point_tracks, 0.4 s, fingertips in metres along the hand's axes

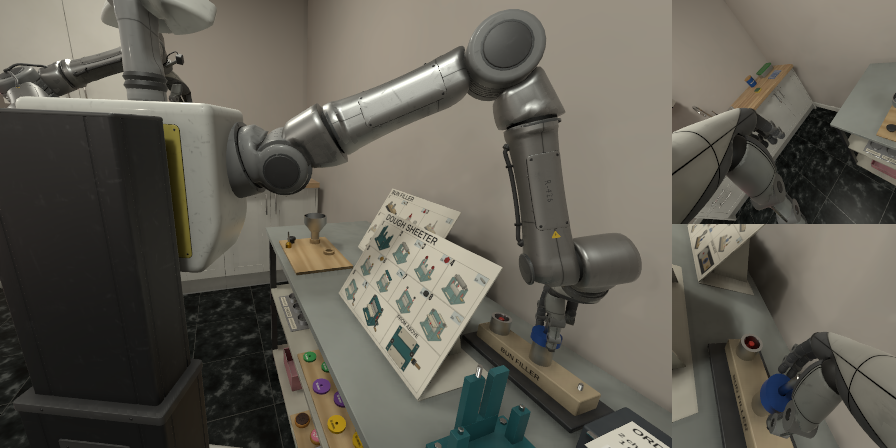R 432 222 619, -4 96 29, 49 -23 84, 58, tips 12 13 134, 26 88 135, 7 88 136, -11 43 69. L -540 -379 1065, -4 96 29, -7 28 -96, 104, tips 9 10 133, 25 -112 135, 7 -113 135, -11 -113 131. Base. Camera 491, 4 -96 -29
0: (561.1, 278.7, 0.585)
1: (548.3, 342.5, 0.586)
2: (544.4, 321.9, 0.652)
3 thumb: (0.012, 0.013, 0.134)
4 index: (0.026, 0.088, 0.135)
5 middle: (0.007, 0.088, 0.136)
6 ring: (-0.011, 0.043, 0.069)
10: (178.0, 78.1, 1.031)
11: (171.3, 114.4, 1.006)
12: (190.9, 116.3, 1.124)
13 thumb: (0.009, 0.010, 0.133)
14 index: (0.025, -0.112, 0.135)
15 middle: (0.007, -0.113, 0.135)
16 ring: (-0.011, -0.113, 0.131)
base: (0.000, 0.000, 0.000)

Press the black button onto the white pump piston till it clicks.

0: (561.1, 278.5, 0.585)
1: (551.1, 342.9, 0.586)
2: (542.2, 321.2, 0.654)
6 ring: (-0.011, 0.043, 0.071)
10: (178.0, 78.1, 1.031)
11: (171.2, 114.4, 1.006)
12: (190.9, 116.4, 1.124)
